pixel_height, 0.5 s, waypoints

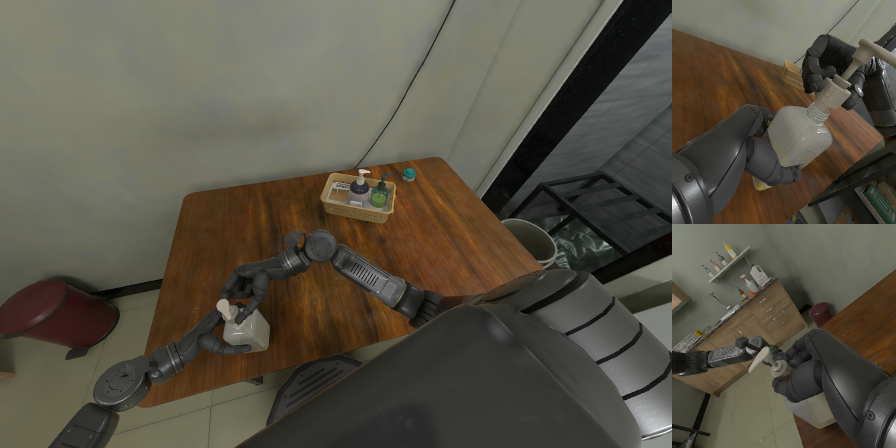R -202 463 144, -38 33 -86, -91 2 41, 13, tips 14 28 124, 15 68 125, 6 45 62, -10 43 55, -22 42 51. L -202 577 142, 91 42 5, 5 1 -100, 60, tips 15 -7 124, 21 -83 125, 4 -82 125, -12 -82 121, -27 -79 109. Base. Head -28 50. Camera 657, 1 78 63, 100 -1 0

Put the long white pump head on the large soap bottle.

R233313188500500500487t502520494i503480494m500499501r500500500l500500500 L248328080500500500485t500469495i500516498m500509499r500505499l500500500 B500500500
